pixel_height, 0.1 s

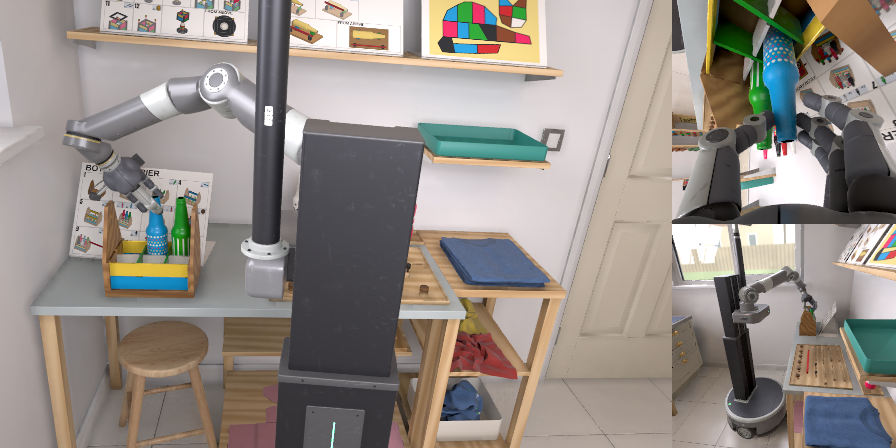R -470 577 1434, 44 78 45, -59 -12 80, 25, tips 0 -23 175, 30 33 178, 0 25 178, -30 33 178. Base. Camera 814, 3 38 92, 100 -9 0

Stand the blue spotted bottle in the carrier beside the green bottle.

R152204236500500500499t500499500i500500500m500501500r500500500 B500500500
